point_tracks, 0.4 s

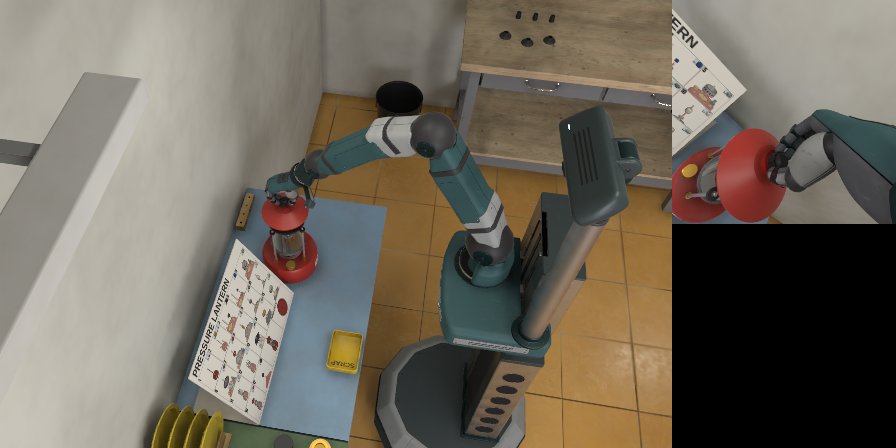R -147 -65 1817, 4 45 89, -97 -19 14, 22, tips 14 28 124, 21 64 125, 4 64 125. Base. Camera 1763, 0 -58 -81
0: (277.6, 178.0, 1.711)
1: (289.7, 201.4, 1.814)
2: (275.6, 198.7, 1.820)
3: (0.014, 0.028, 0.124)
4: (0.021, 0.064, 0.125)
5: (0.004, 0.064, 0.125)
base: (0.000, 0.000, 0.000)

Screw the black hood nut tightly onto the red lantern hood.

0: (277.7, 174.8, 1.714)
1: (286.7, 200.9, 1.814)
2: (277.9, 198.4, 1.820)
3: (0.018, 0.053, 0.115)
4: (0.020, 0.047, 0.119)
5: (0.005, 0.056, 0.122)
